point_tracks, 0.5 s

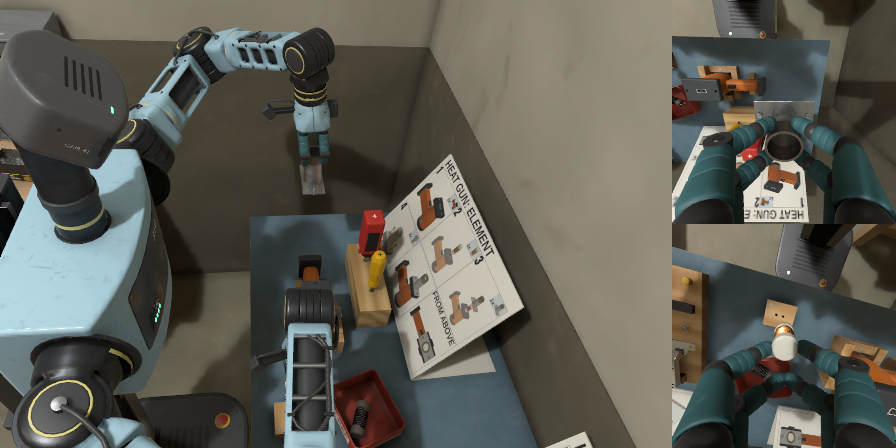R -56 272 833, -8 67 73, -37 -70 60, 21, tips 18 -17 131, 19 20 131, -19 6 127, -19 -5 127. L -46 -139 963, 0 67 74, -14 -74 66, 14, tips 19 15 130, 19 -15 130, -19 -15 130, -19 15 130. Base. Camera 946, 9 -67 -73
0: (305.4, 345.2, 0.745)
1: (306.8, 389.2, 0.821)
2: (298.9, 368.0, 0.845)
3: (0.018, -0.017, 0.131)
4: (0.019, 0.020, 0.131)
5: (-0.019, 0.006, 0.127)
6: (-0.019, -0.005, 0.127)
10: (310.2, 103.3, 0.873)
11: (311.4, 148.8, 0.974)
12: (313.2, 159.5, 0.951)
13: (0.019, 0.015, 0.130)
14: (0.019, -0.015, 0.130)
15: (-0.019, -0.015, 0.130)
16: (-0.019, 0.015, 0.130)
base: (0.000, 0.000, 0.000)

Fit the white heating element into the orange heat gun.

0: (338.3, 256.1, 0.770)
1: (335.1, 303.4, 0.850)
2: (329.5, 291.7, 0.866)
3: (0.019, -0.004, 0.126)
4: (0.019, -0.004, 0.121)
5: (-0.019, -0.003, 0.123)
6: (-0.019, 0.004, 0.123)
10: (310.4, 103.0, 0.874)
11: (312.0, 150.6, 0.970)
12: (313.0, 156.9, 0.957)
13: (0.019, 0.005, 0.126)
14: (0.019, 0.000, 0.124)
15: (-0.019, 0.001, 0.123)
16: (-0.019, -0.001, 0.123)
